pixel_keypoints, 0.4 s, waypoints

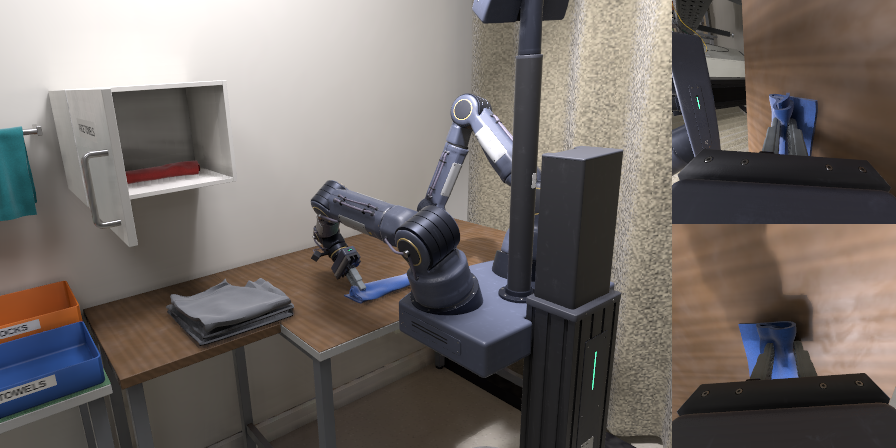R 278 162 1665, -6 90 43, 56 38 -73, 28. L 75 196 1576, 47 77 -43, -31 60 73, 10. Base. Camera 665, -6 -96 -28

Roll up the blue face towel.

R589525500581570498588578502 L505547500522596498524591502 B500500500
